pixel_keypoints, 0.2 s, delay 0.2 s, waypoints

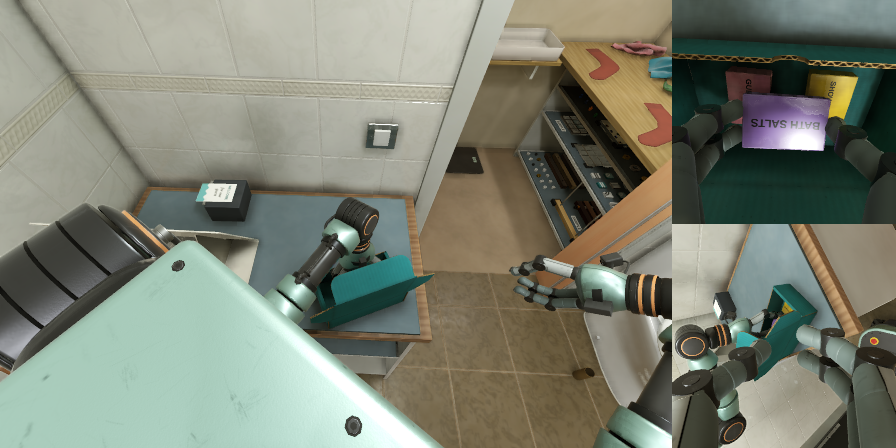R 354 105 569, -59 1 80, 52 77 37, 21, tips 0 -19 146, 12 18 147, -12 19 147. L 55 148 794, 5 69 72, 94 -28 20, 65, tips 0 42 146, 12 -39 147, -12 -41 147. Base. Head 38 54. Camera 805, 0 -59 -81

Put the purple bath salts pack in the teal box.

R767596500680567500687593502t500500500i500500500m500500500 L520544516531579512507590517t500491499i500512499m500503500 B500500500
